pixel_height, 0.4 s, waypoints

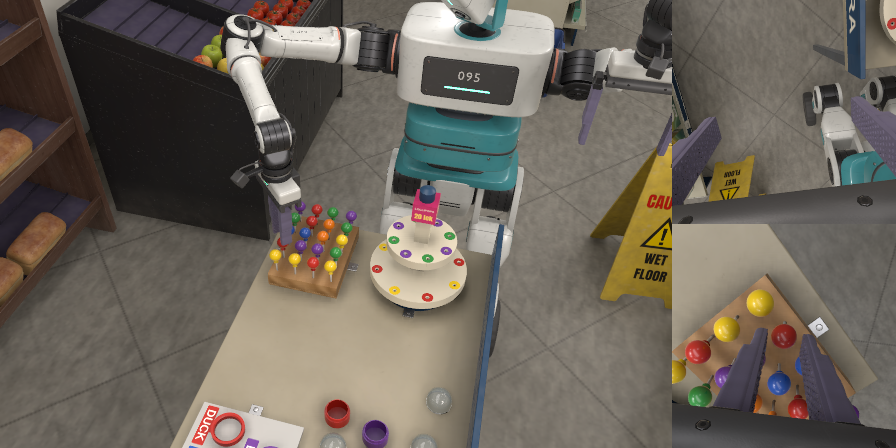R -121 949 985, 0 100 0, -48 0 88, 33. L 530 674 942, 0 100 0, -97 0 25, 128. Base. Camera 1027, 0 68 73, 100 0 0

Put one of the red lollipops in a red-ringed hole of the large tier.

R282240052500500500500 B500500500
